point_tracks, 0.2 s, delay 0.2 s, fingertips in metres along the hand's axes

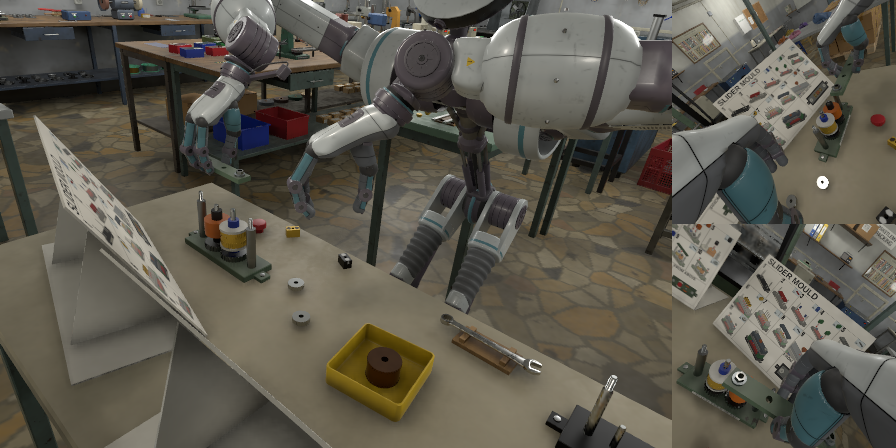R -249 -129 949, -7 88 47, -67 31 -68, 24, tips 22 35 153, 29 80 155, 6 80 155. L -3 -35 751, -7 88 46, 98 -2 19, 64, tips 21 -16 153, 29 -100 155, 6 -101 155. Base. Camera 514, 7 -88 -47
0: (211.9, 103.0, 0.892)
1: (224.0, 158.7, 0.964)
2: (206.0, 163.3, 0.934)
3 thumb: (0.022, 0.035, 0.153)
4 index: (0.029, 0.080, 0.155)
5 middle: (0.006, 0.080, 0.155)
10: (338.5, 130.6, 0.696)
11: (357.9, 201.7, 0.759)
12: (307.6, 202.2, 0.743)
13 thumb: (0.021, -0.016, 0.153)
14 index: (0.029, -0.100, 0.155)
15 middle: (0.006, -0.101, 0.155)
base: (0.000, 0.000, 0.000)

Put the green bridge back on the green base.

0: (218.0, 116.6, 0.822)
1: (227.2, 176.6, 0.888)
2: (214.4, 180.2, 0.869)
3 thumb: (0.023, 0.059, 0.146)
4 index: (0.029, 0.065, 0.150)
5 middle: (0.006, 0.071, 0.151)
10: (345.7, 130.7, 0.689)
11: (365.0, 202.4, 0.752)
12: (314.1, 202.5, 0.738)
13 thumb: (0.022, -0.016, 0.153)
